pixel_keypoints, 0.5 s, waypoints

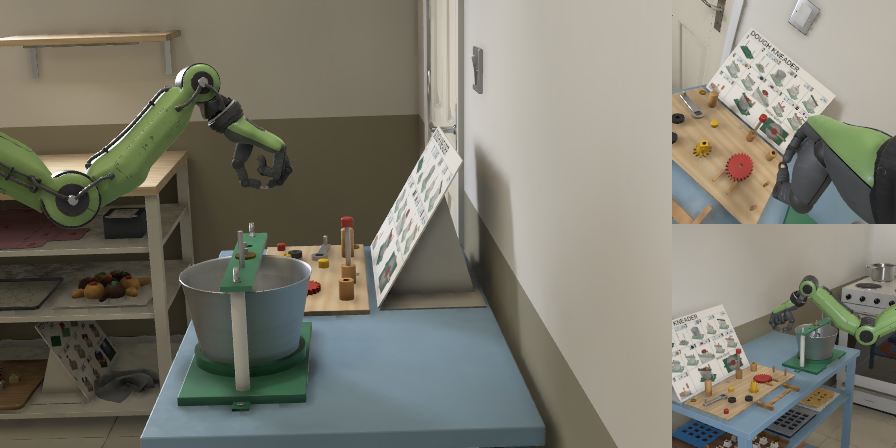R -125 -59 1742, 4 97 25, 99 -7 14, 3, tips 18 33 107, 18 58 108, 6 45 64, -10 42 57. Base. Camera 571, -3 -97 -24

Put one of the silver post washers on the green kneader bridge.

R414366423413474427423475422t501504498i501495498m500500500r500499500 B500500500
